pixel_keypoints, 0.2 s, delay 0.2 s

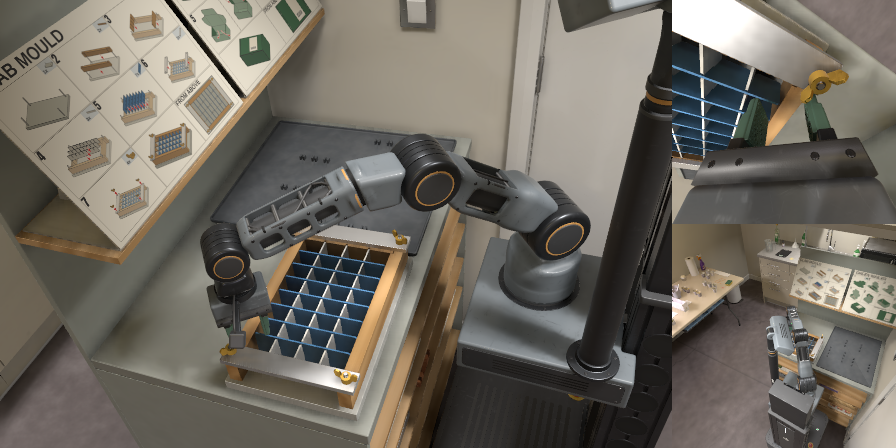R -155 183 1122, 10 74 67, -95 27 -16, 46. Base. Camera 968, -10 -74 -67

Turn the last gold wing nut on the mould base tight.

R402624458434684461399700460
